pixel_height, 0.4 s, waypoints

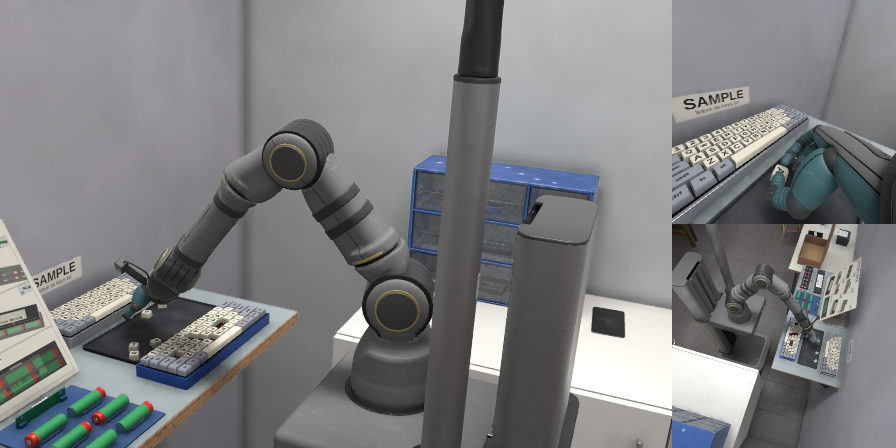R -365 594 1247, -63 78 5, 7 0 100, 5, tips 15 26 90, 15 50 92, 6 36 58. Base. Camera 635, 1 31 95, 100 -4 0

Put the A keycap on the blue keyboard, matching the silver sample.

R128307055499447500496t500502499i500498499m500500501 B500500500
